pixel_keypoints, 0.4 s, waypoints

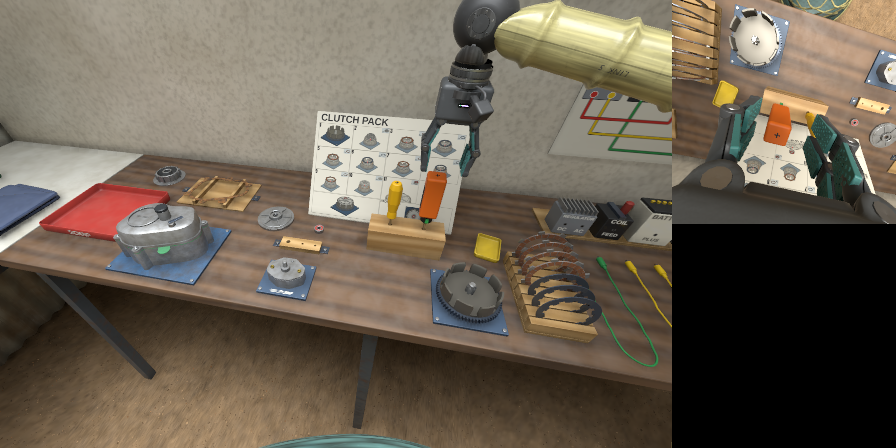R 216 -124 582, -1 75 66, -97 -17 17, 64. Base. Camera 571, 0 -76 -65

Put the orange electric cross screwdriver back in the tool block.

done
